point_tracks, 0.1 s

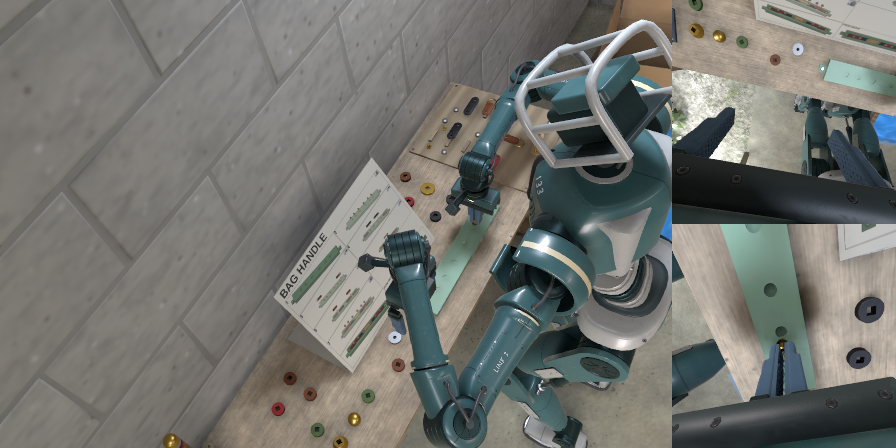R 359 -15 1721, 18 56 81, -83 -36 43, 4. L 158 160 1334, 19 55 81, 53 -75 39, 110. Base. Camera 1493, -19 -55 -81
0: (474.3, 189.0, 1.623)
1: (479.3, 218.8, 1.715)
2: (470.6, 215.4, 1.726)
10: (408.7, 273.6, 1.236)
11: (430.2, 277.7, 1.359)
12: (398.5, 330.0, 1.308)
base: (0.000, 0.000, 0.000)

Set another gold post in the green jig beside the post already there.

0: (473.0, 192.5, 1.628)
1: (477.5, 221.8, 1.721)
2: (470.2, 219.0, 1.730)
